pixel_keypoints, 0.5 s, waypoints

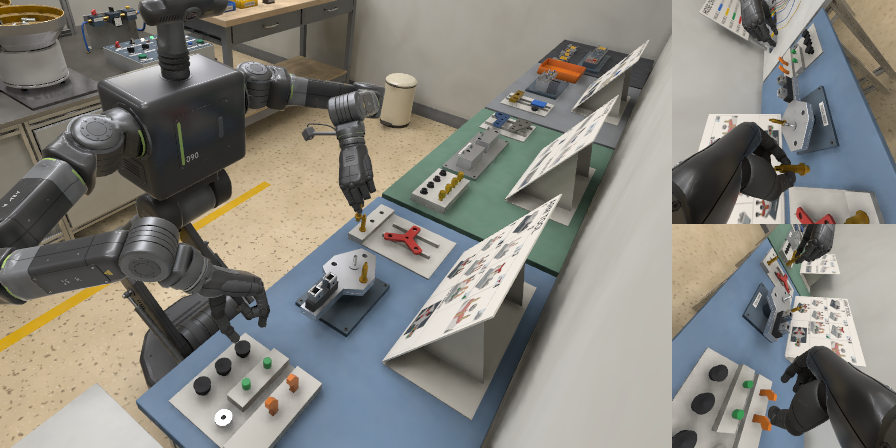R -149 176 745, 20 92 33, 78 -35 52, 22, tips 15 21 124, 15 73 125, 6 44 74, -10 41 66, -21 39 60. L 56 -43 1026, 32 77 55, 16 -62 77, 0, tips 15 -36 124, 16 -57 125, 7 -45 63, -10 -42 57, -22 -41 51. Base. Camera 1613, 7 -77 -63

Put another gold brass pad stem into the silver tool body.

R392560499399664498424644501t500499500i500500500m500500500r500500500l500500500 L483446408502510412501516416t501489497i502511496m500500500r500499499l500499499 B500500500
